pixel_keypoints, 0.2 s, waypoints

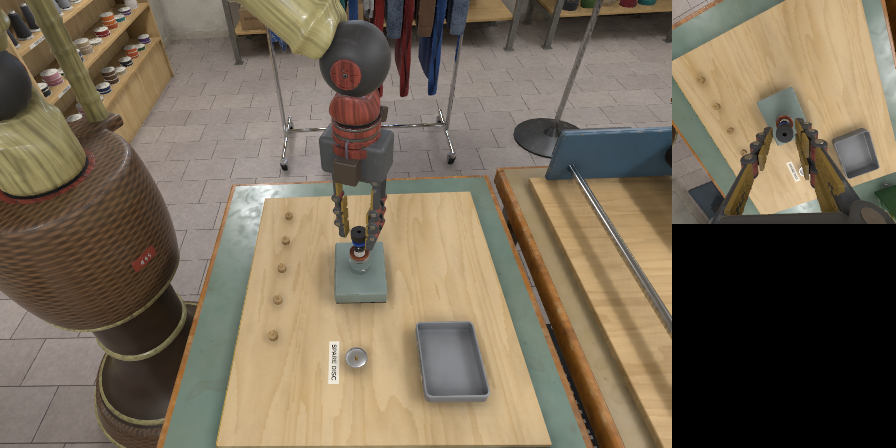R 36 7 676, 5 71 71, 92 23 -30, 37. Camera 623, -6 -70 -71

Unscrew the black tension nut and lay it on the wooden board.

R520417501510491512533519489
